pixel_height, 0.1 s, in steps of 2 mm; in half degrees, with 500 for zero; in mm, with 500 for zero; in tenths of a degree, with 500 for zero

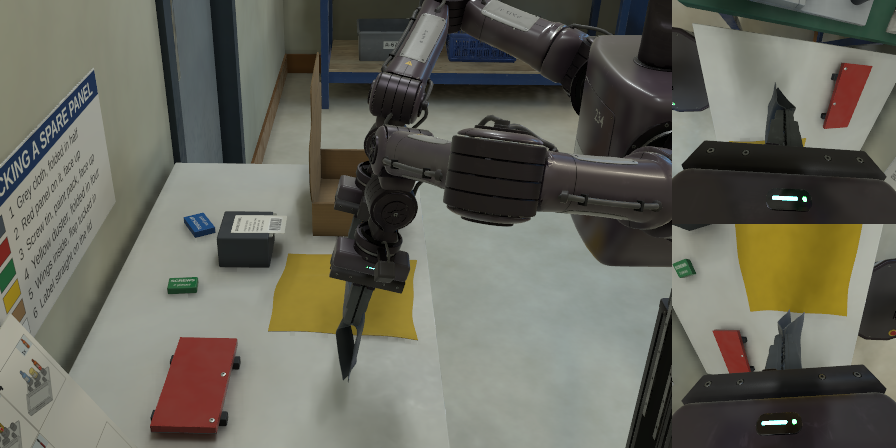R 30 720 1184, -25 97 1, 97 25 -3, 2. L 24 720 976, -25 97 1, -97 -25 3, 2. Base. Camera 1714, 0 50 87, 100 0 0

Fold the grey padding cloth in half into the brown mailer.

R353224512500500508498 L352291512500500508498 B500500500
